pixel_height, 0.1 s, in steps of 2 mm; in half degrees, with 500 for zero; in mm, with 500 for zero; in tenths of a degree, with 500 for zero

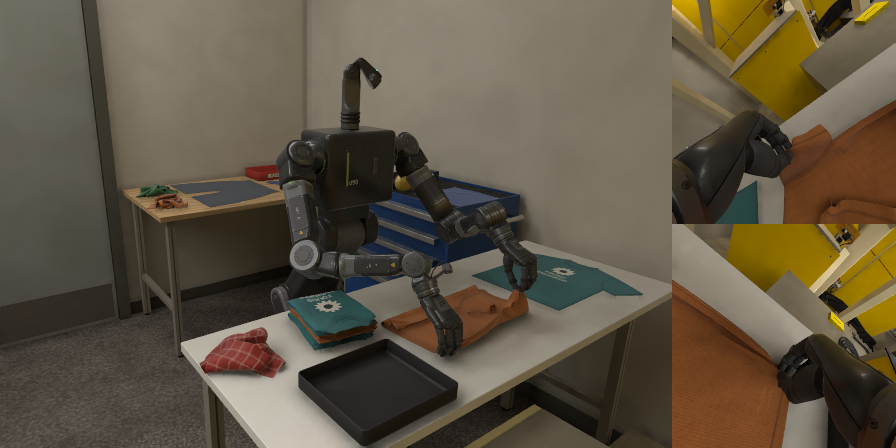R 291 668 1139, 0 100 0, 60 0 -80, 0, tips 17 47 118, 20 61 124, 4 62 124, -12 61 122, -28 63 110. L 526 577 1314, 8 99 -10, -59 13 80, 0, tips 16 -43 122, 20 -57 125, 4 -55 124, -12 -51 122, -28 -54 109. Base. Camera 1482, 0 29 96, 100 -2 0

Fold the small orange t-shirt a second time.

R443346406500500500500t501511495i500487496m500495498r500497500l500497500 L517287452t501492497i500507498m500501499r500499500l500500500 B500500500
